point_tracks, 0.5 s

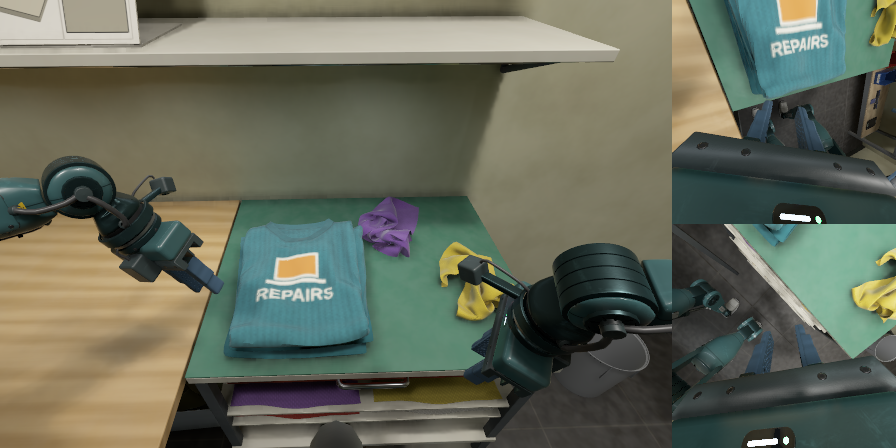R 191 184 441, -16 62 77, 50 -62 61, 32. L -200 91 502, 42 64 65, 86 -6 -50, 33. Base. Head 0 40. Camera 1394, 0 -77 -64
0: (534.1, 326.1, 0.349)
1: (473.2, 377.7, 0.425)
2: (482.2, 343.9, 0.457)
10: (141.1, 234.3, 0.424)
11: (215.6, 283.5, 0.489)
12: (192.5, 282.3, 0.515)
base: (0.000, 0.000, 0.000)
head: (0.001, 0.698)

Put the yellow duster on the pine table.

0: (533.6, 326.0, 0.349)
1: (472.9, 377.6, 0.425)
2: (481.9, 343.9, 0.456)
10: (140.8, 234.4, 0.424)
11: (215.4, 283.6, 0.489)
12: (192.3, 282.4, 0.515)
base: (0.018, -0.054, -0.010)
head: (0.000, 0.696)
